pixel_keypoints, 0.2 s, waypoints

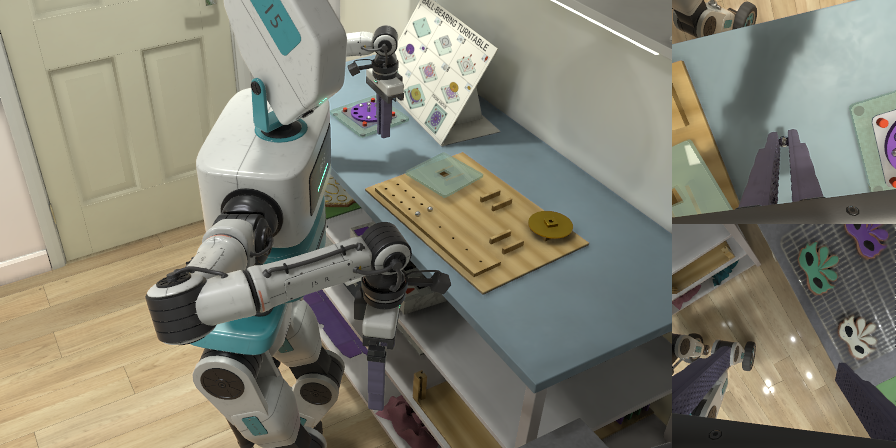R 76 240 1322, 2 79 61, -18 60 -78, 128. L 128 -249 2154, 2 80 60, -40 -54 74, 11. Base. Camera 1194, -2 -79 -61

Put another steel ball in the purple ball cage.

R546637500 L540287520538344518541349522 B500500500
